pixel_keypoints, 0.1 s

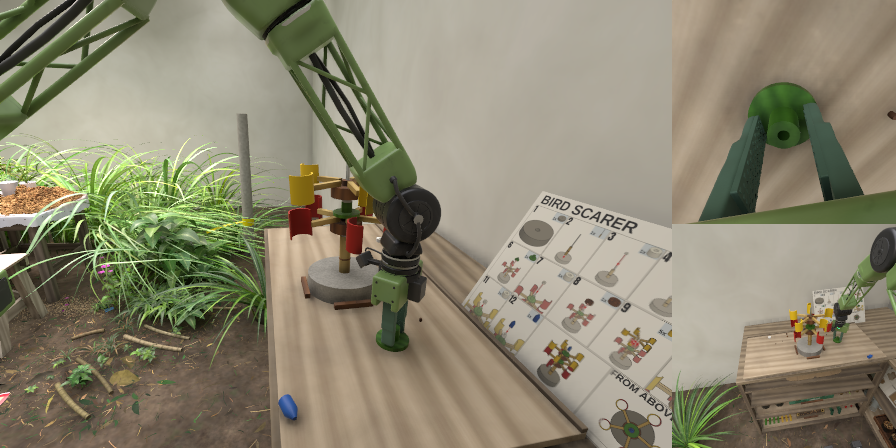R 104 206 621, -3 95 32, 54 -25 80, 35. Base. Camera 413, 3 -95 -32

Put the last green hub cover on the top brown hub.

R561578499553670523557662478 B500500500
